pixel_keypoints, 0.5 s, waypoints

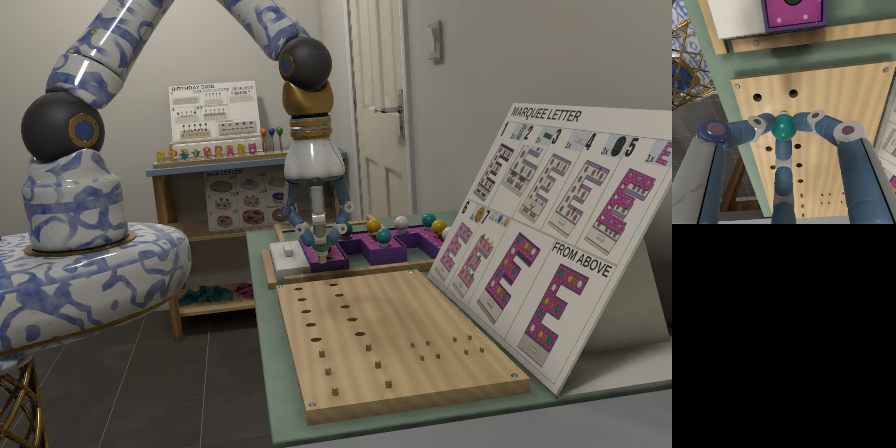R -23 21 980, 8 97 21, 89 3 -46, 19, tips 0 -18 145, 16 9 145, -14 8 145. Base. Camera 304, -7 -97 -21

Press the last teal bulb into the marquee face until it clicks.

R482401611481508605494509614t500517491i477487485m523487485
